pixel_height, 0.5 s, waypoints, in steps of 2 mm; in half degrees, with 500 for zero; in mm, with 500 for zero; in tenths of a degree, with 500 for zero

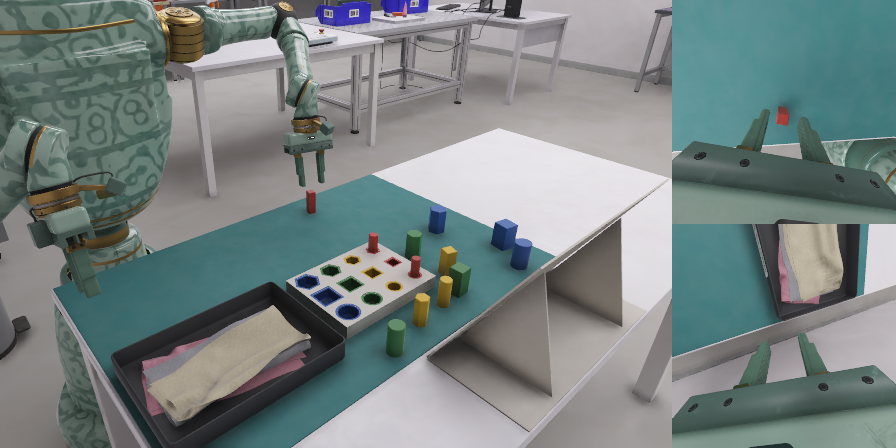R -371 460 620, 23 94 -25, 62 -34 -71, 39. L -55 520 1146, 9 98 -19, -90 0 -43, 40. Base. Camera 1367, 1 49 87, 100 -1 0

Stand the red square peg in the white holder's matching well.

R087285453 L311195400501495500500 B500500500
